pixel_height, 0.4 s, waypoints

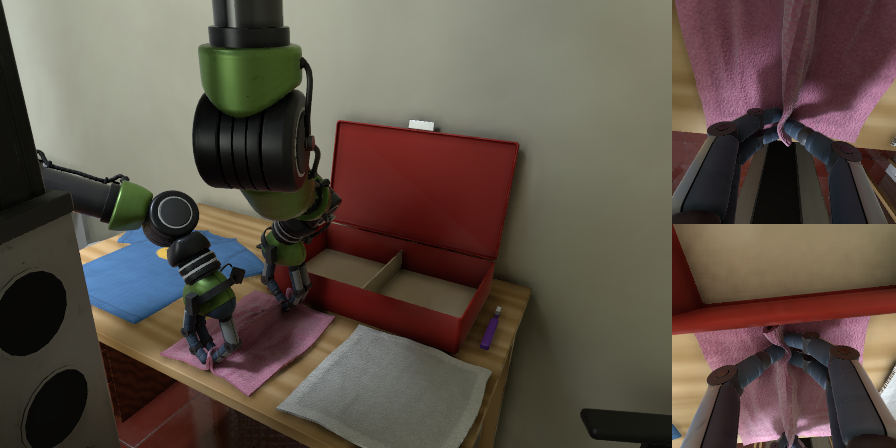R -89 500 797, 2 100 -1, 86 -3 -50, 0, tips 0 -7 142, 12 8 144, -12 8 145. L -192 501 631, -3 100 1, 86 3 -50, 1, tips 0 8 142, 12 -10 145, -12 -9 144. Base. Camera 527, 1 39 92, 100 -2 0

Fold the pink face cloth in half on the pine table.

R285282068t500517491i500486494m500485493 L210333068500500500499t500483491i500515493m500514494
